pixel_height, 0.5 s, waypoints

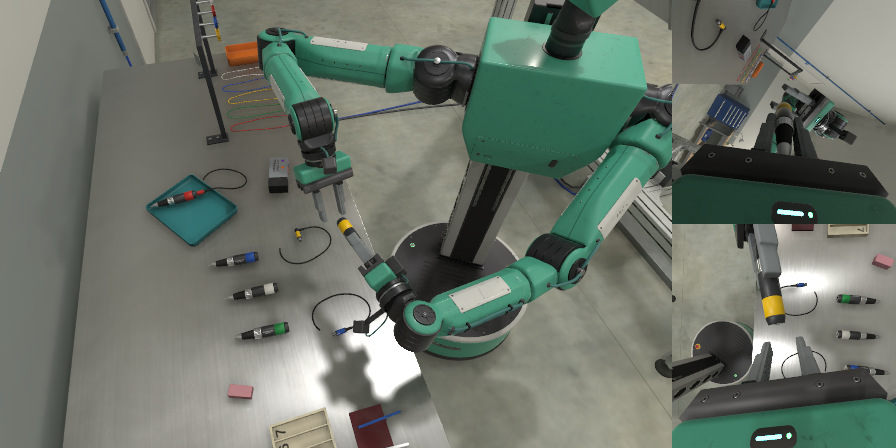R -11 711 572, 18 91 -37, -89 -1 -46, 34. L 39 704 487, -49 1 87, -37 -91 -20, 25. Camera 936, 0 80 60, 100 0 0

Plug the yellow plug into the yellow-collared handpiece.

R295211089508515503500 L356242233500500500475
